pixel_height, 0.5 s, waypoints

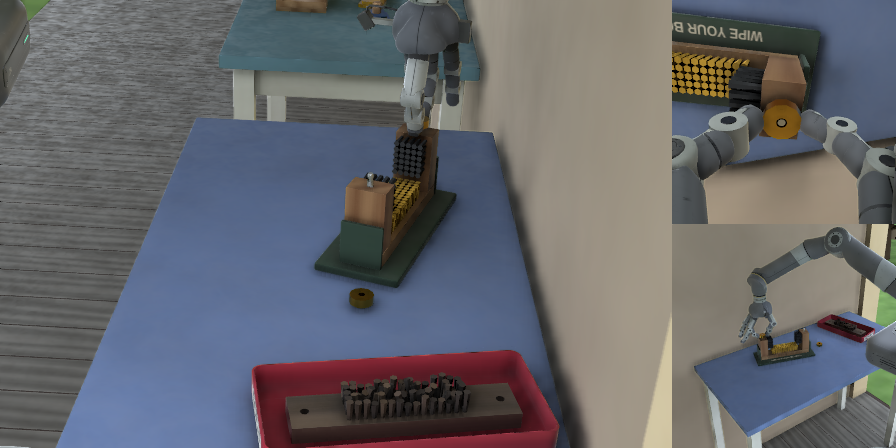R 150 580 1494, 0 100 0, 30 0 95, 26, tips 0 -28 176, 30 103 174, 0 22 177, -30 100 174. Camera 729, 2 46 89, 100 -4 0

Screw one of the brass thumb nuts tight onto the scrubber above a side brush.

R419113150500619500485t500515495i500506496m500479492r500494502
